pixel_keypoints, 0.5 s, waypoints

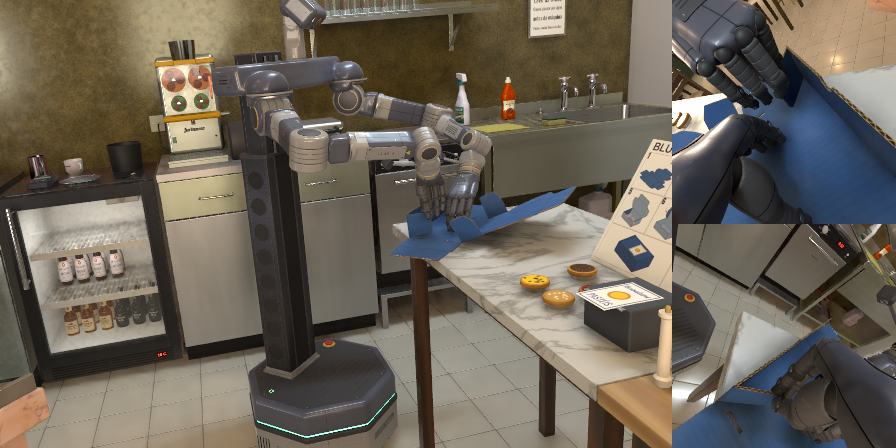R 252 -28 1658, 15 96 24, 11 -26 96, 0, tips 14 39 124, 21 50 126, 4 54 126, -12 47 121, -28 49 110. L 350 -5 1714, 9 96 26, 55 -26 79, 88, tips 14 5 124, 21 -96 126, 4 -99 124, -12 -99 122, -28 -98 106. Base. Camera 1335, -8 -96 -28

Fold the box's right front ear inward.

R581421508587485508585482508t504515495i499493497m501492496r500500500l500500500 L619441503627494501613508506t501498500i500498500m501501501r500500500l500499500 B500500500
